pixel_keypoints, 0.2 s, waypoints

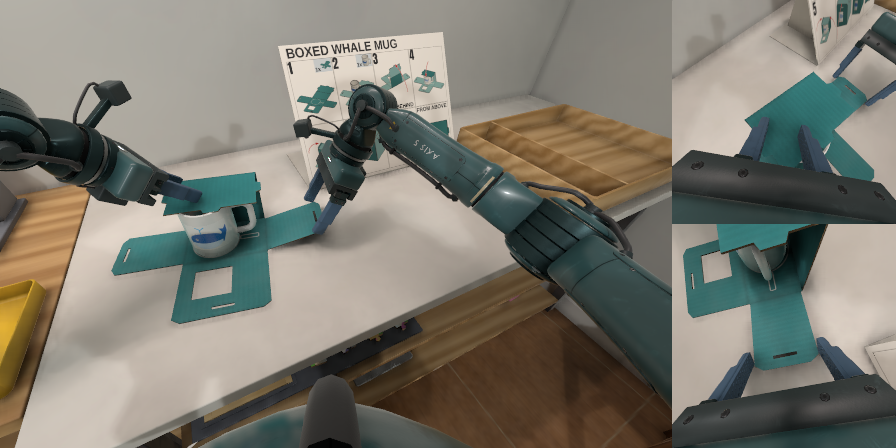R -40 -25 540, -47 73 50, -23 -65 73, 88. L -248 -58 459, 33 15 93, 80 47 -36, 41. Base. Camera 380, 0 -74 -67

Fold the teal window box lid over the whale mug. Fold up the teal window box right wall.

R504383468479490478469444466 L268408506361460503336434506 B500500500
